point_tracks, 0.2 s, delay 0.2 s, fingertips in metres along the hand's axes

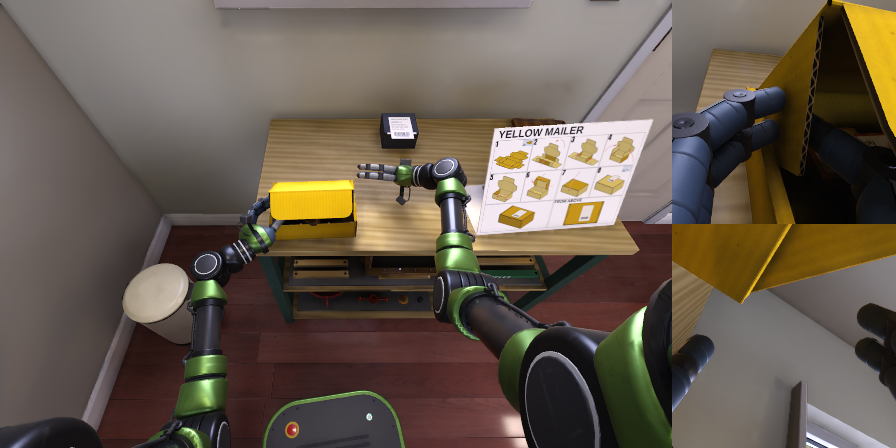R 80 -148 894, -99 -8 10, -11 8 -99, 90, tips 0 -54 145, 12 53 147, -12 53 146. L -173 -55 839, 22 -78 59, 97 13 -18, 0, tips 0 9 144, 12 -7 146, -12 -9 146. Base. Head -8 55. Camera 764, 0 -57 -82
0: (404.6, 174.8, 0.882)
1: (362.9, 173.5, 0.949)
2: (362.1, 170.3, 0.840)
3 thumb: (0.000, -0.054, 0.145)
4 index: (0.012, 0.053, 0.147)
5 middle: (-0.012, 0.053, 0.146)
10: (254.8, 238.5, 0.768)
11: (274.6, 203.3, 0.837)
12: (267.7, 202.5, 0.841)
13 thumb: (0.000, 0.009, 0.144)
14 index: (0.012, -0.007, 0.146)
15 middle: (-0.012, -0.009, 0.146)
base: (0.000, 0.000, 0.000)
head: (-0.138, 0.960)

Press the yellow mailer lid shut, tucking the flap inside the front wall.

0: (399.8, 176.9, 0.880)
1: (358.4, 175.2, 0.947)
2: (356.9, 171.7, 0.838)
3 thumb: (0.000, -0.054, 0.146)
10: (254.9, 238.5, 0.768)
11: (274.7, 203.4, 0.838)
12: (267.8, 202.5, 0.842)
13 thumb: (0.000, 0.004, 0.142)
14 index: (0.012, -0.005, 0.145)
15 middle: (-0.012, -0.002, 0.144)
